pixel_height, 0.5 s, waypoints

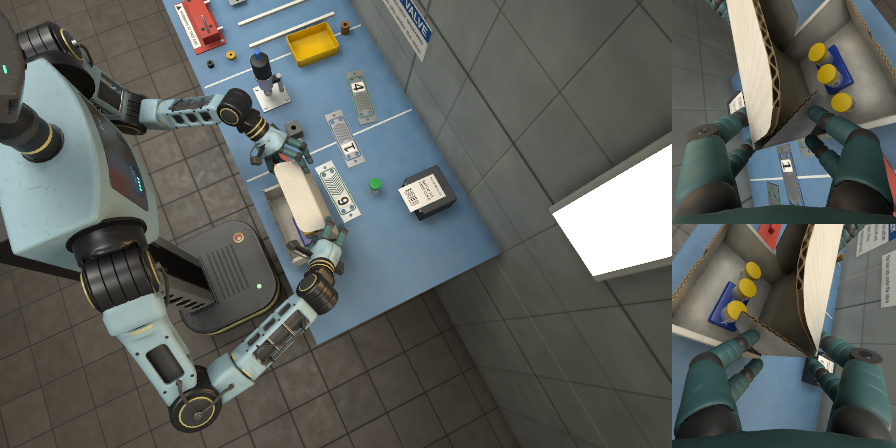R -21 996 260, 8 66 75, 51 -67 54, 51, tips 18 -33 131, 19 34 131, -19 33 131, -19 -32 131. L -101 996 437, 62 66 -42, -74 67 -4, 50, tips 19 32 130, 19 -35 131, -19 -33 131, -19 33 131. Base. Camera 1180, 0 96 28, 100 0 0

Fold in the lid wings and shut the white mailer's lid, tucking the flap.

R319243148507501484499t500500500i500499500m500501500r500499500 L286170148508500485487t500501501i500503499m500500500r500500500 B500500500
